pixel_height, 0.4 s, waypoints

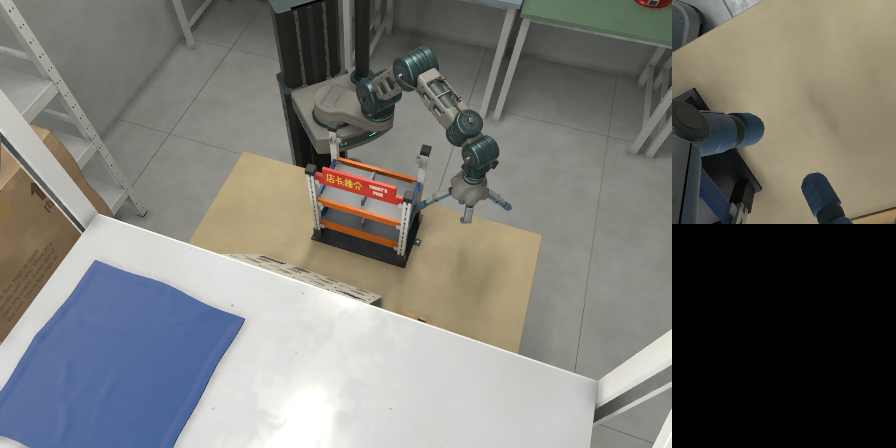R 322 1286 846, 0 100 0, -5 0 -100, 46, tips 0 -32 157, 126 0 136, 0 32 157, -124 0 137. Base. Camera 1481, -4 85 53, 100 4 0

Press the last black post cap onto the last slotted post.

R462209193500500500500i500500500m500500500r497500497 B500500500
